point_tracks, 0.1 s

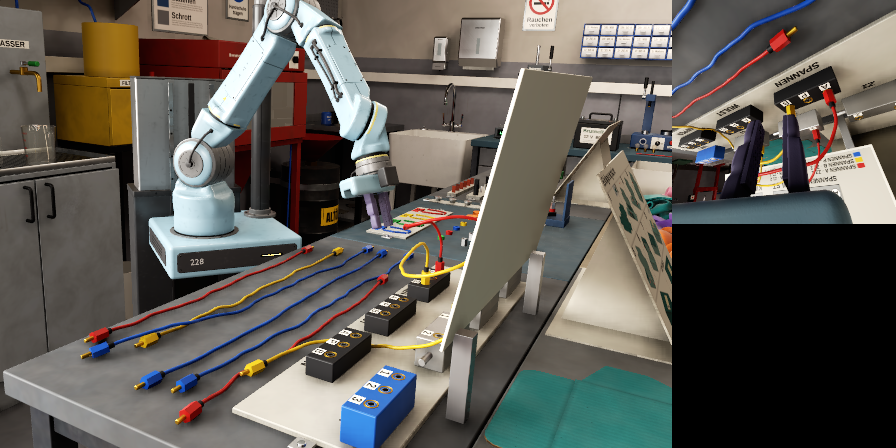R 93 -7 1139, 21 98 -5, 76 -13 64, 20. Camera 393, 4 -97 -24
0: (370.6, 157.4, 1.145)
1: (376.9, 220.6, 1.126)
2: (391.7, 217.8, 1.151)

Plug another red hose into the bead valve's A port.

0: (361.8, 162.0, 1.142)
1: (376.2, 224.0, 1.122)
2: (387.8, 220.5, 1.152)
